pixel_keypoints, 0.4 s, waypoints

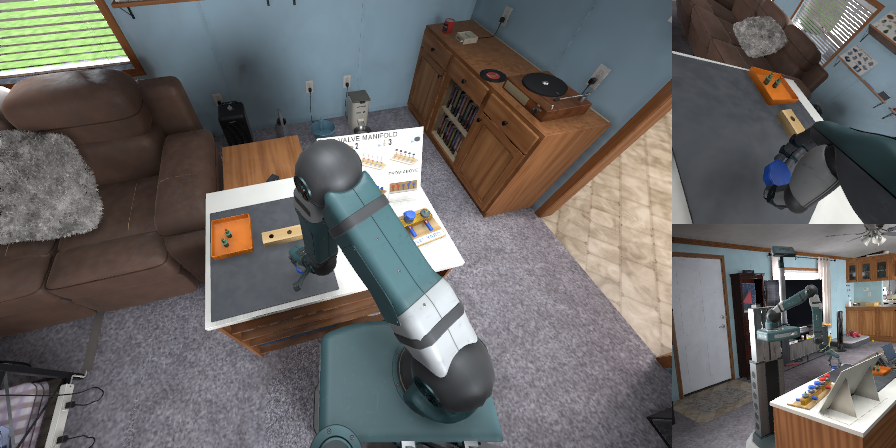R -118 147 925, 0 56 83, -62 -65 44, 30, tips 15 24 124, 24 69 126, 6 69 125. Base. Head 0 56. Camera 1744, 0 -56 -83

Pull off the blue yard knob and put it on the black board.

R459551548465579547460569539t501511497i499493498m500495499 B500500500 E499500
